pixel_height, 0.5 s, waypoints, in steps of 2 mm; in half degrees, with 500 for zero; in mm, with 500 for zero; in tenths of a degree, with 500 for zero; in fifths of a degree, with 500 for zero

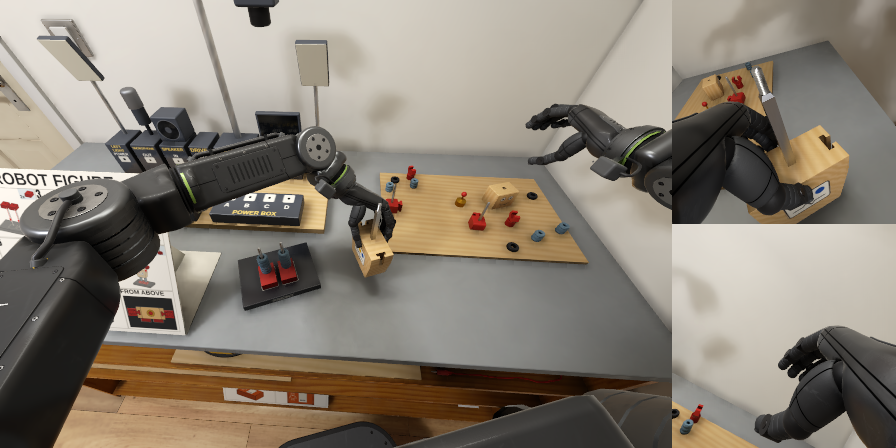R 341 251 413, -31 75 59, 6 -61 79, 50, tips 12 8 104, 17 70 105, 3 70 105, -11 71 102, -23 73 92. L 70 405 323, 9 91 -41, -97 0 -23, 37, tips 15 -12 104, 17 -62 105, 3 -62 105, -11 -61 102, -23 -60 92. Base. Head -12 48. Camera 1352, 0 74 67, 100 0 0

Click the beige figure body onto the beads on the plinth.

R534141551500500500501t500500500i500500500m500501500r500501500l500500500 L349212487500450500485t500457482i500525492m500512496r501506499l501502500 B500500500
